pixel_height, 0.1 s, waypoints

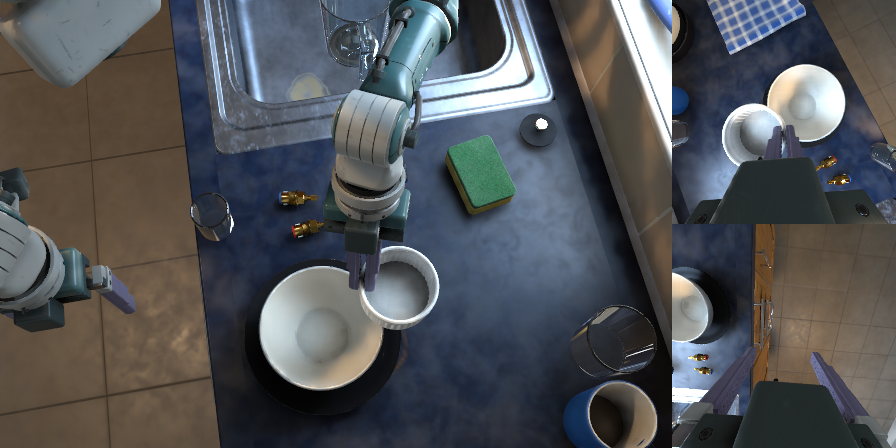R -267 719 164, 0 100 0, -98 0 -17, 80. L 27 767 211, -1 94 -34, -98 5 17, 6. Camera 903, 0 94 34, 100 0 0

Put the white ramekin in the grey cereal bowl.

R082310185500500500500 L292310105498500499494
